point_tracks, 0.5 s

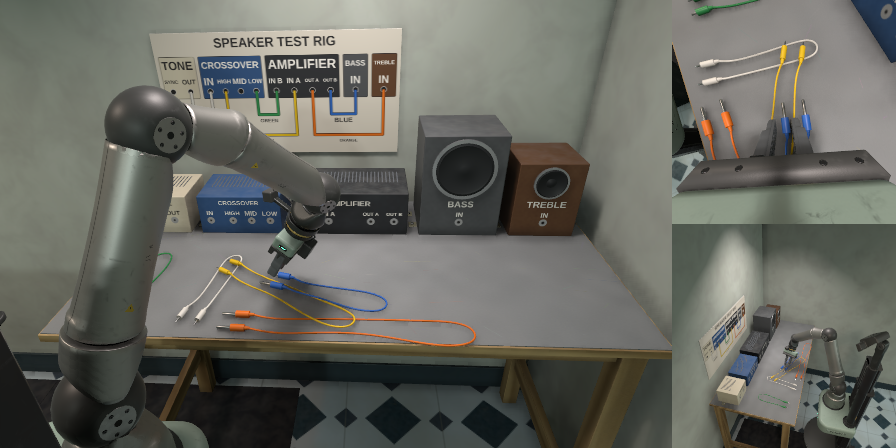R -128 92 997, -44 67 60, 39 -46 80, 21. Base. Camera 1431, -3 -87 -49
0: (297.6, 228.7, 0.925)
1: (271.3, 270.7, 0.980)
2: (280.7, 260.5, 1.013)
base: (0.000, 0.000, 0.000)

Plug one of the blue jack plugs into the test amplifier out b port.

0: (299.4, 242.4, 0.946)
1: (273.7, 283.3, 0.999)
2: (281.2, 273.5, 1.030)
